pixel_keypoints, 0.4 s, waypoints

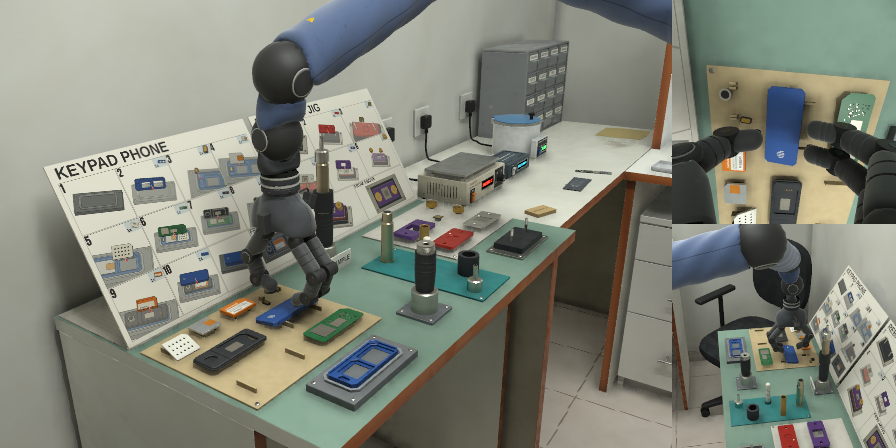R -79 116 1057, 3 94 34, 81 18 -56, 46, tips 0 -35 159, 15 34 160, -15 34 160. Camera 508, -3 -94 -35

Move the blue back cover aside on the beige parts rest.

R443523511435618511468632507t500501500i500500500m500500500
